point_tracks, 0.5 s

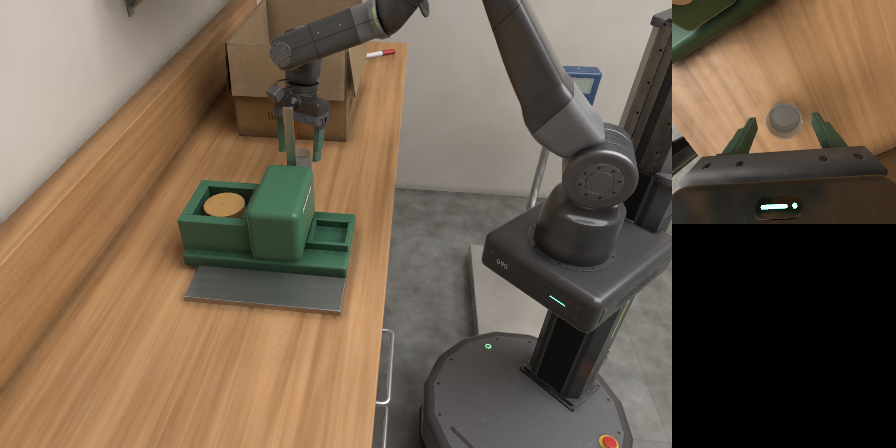R -80 -162 1164, -7 87 49, -86 -30 40, 78. Camera 662, -1 -78 -62
0: (300.9, 96.0, 1.105)
1: (317.5, 155.2, 1.144)
2: (280.3, 144.3, 1.184)

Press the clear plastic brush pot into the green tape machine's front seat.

0: (301.2, 105.5, 1.119)
1: (315.0, 162.9, 1.161)
2: (283.5, 153.5, 1.195)
